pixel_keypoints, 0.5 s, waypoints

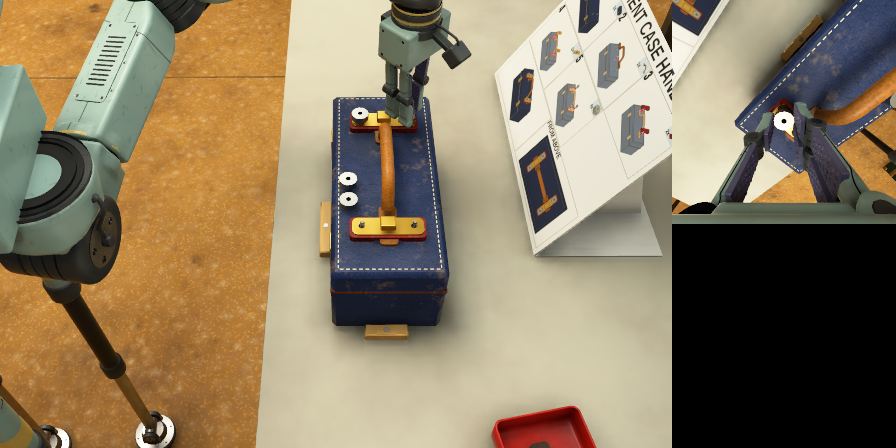R 103 -173 987, 1 63 78, -72 55 -43, 23. Base. Camera 1639, -1 -62 -78

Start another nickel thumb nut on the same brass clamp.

R576218501583325488558317514 B500500500
